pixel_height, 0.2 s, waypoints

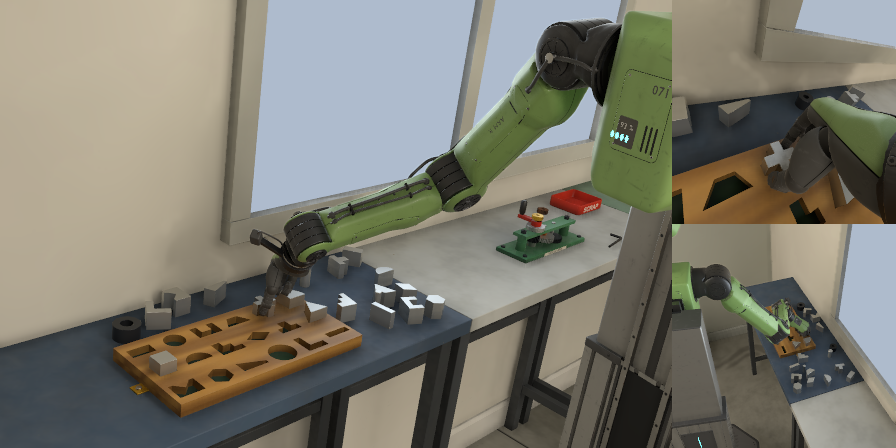R -47 742 1433, -27 96 -1, 4 2 100, 22, tips 15 21 124, 15 73 126, 7 43 74, -10 41 66. Camera 786, 4 37 93, 99 -12 0

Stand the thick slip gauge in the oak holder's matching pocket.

R265285071501500501501t500500500i501500500m500500500r500500500
